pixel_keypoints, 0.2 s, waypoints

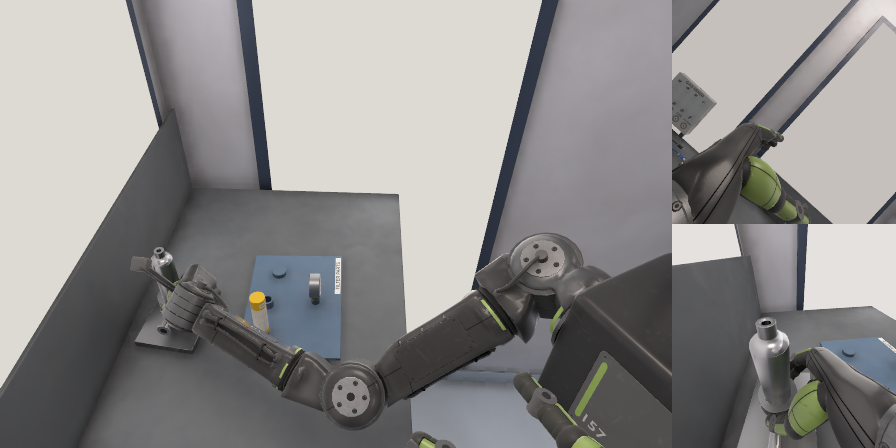R -316 142 1027, -58 43 69, 38 -61 69, 51, tips 15 12 124, 24 79 126, 6 78 126, -9 40 58, -21 40 53. L 103 138 371, -59 -51 63, 79 -20 58, 96, tips 15 12 123, 21 -106 124, 4 -106 125, -13 -107 122, -28 -104 102. Base. Camera 851, 0 -76 -65

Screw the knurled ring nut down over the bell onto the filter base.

R356584485329620506350594491t502518498i498490498m500490498r499501499l500500499 L800921501688741501585841501 B500500500
